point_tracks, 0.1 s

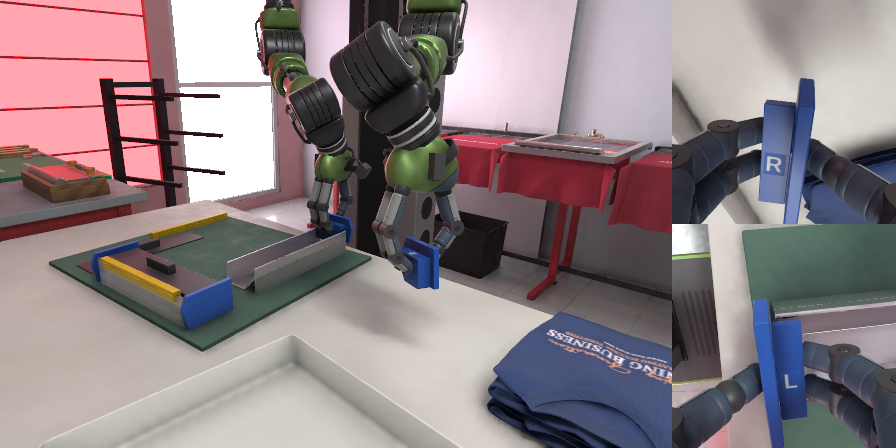R -10 -3 911, -7 97 23, -60 15 -79, 17, tips 0 -17 143, 12 16 146, -12 16 146. L 100 44 569, -4 99 16, 96 -1 29, 17, tips 0 17 143, 12 -17 146, -12 -17 146. Base. Camera 341, 1 -95 -31
0: (333.8, 161.4, 0.883)
1: (335.3, 220.3, 0.925)
2: (324.1, 223.0, 0.896)
3: (0.000, -0.017, 0.143)
4: (0.012, 0.016, 0.146)
5: (-0.012, 0.016, 0.146)
10: (421.6, 161.5, 0.549)
11: (428.1, 258.0, 0.574)
12: (401.4, 259.0, 0.563)
13: (0.000, 0.017, 0.143)
14: (0.012, -0.017, 0.146)
15: (-0.012, -0.017, 0.146)
base: (0.000, 0.000, 0.000)

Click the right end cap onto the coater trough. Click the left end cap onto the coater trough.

0: (332.6, 169.5, 0.886)
1: (332.1, 228.4, 0.922)
2: (325.4, 230.2, 0.905)
3: (0.000, 0.018, 0.122)
4: (0.012, -0.018, 0.127)
5: (-0.012, -0.018, 0.127)
10: (421.6, 161.4, 0.549)
11: (422.8, 258.1, 0.572)
12: (406.8, 258.7, 0.565)
13: (0.000, -0.019, 0.122)
14: (0.012, 0.017, 0.127)
15: (-0.012, 0.017, 0.127)
